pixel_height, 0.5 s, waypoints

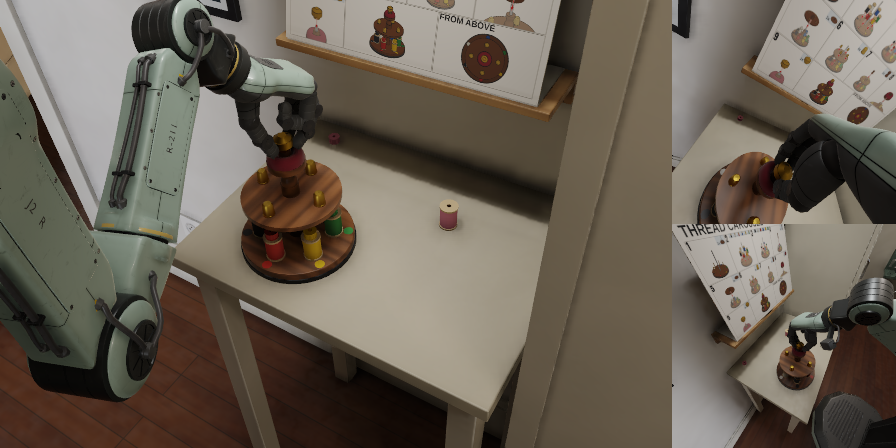R -124 594 778, 0 100 1, 77 0 63, 19, tips 16 37 147, 31 75 150, 8 76 149, -14 52 67. Camera 800, -5 70 71, 100 8 0

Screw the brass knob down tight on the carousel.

R281139206500470500504t500497500i501502500m500503500r500500500
